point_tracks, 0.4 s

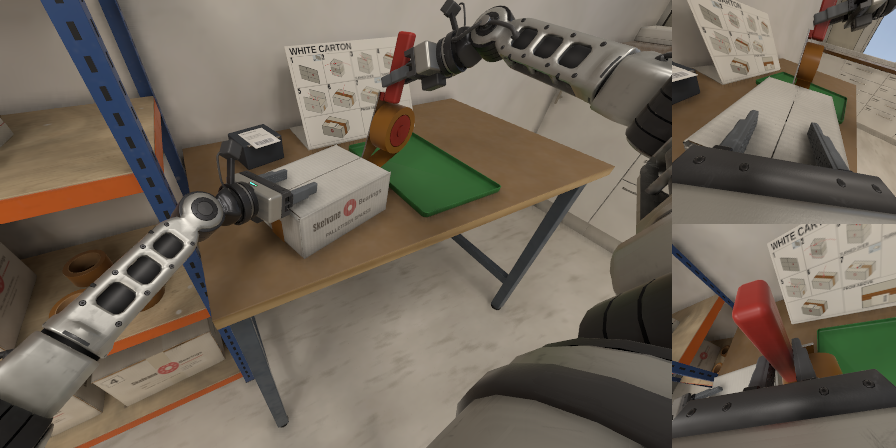R 121 -309 620, -66 -2 75, 74 -24 63, 23. L -79 -84 567, 59 -36 73, 80 40 -45, 70. Base. Head -34 41. Camera 427, 0 -75 -66
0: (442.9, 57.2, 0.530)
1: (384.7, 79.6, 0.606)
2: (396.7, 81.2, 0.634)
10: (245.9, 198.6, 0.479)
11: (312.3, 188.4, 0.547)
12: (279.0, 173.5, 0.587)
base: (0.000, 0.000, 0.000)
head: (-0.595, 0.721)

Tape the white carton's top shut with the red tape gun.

0: (441.4, 42.3, 0.508)
1: (384.7, 68.7, 0.592)
2: (390.5, 69.6, 0.605)
10: (245.9, 202.1, 0.484)
11: (311.6, 193.3, 0.553)
12: (278.6, 178.1, 0.593)
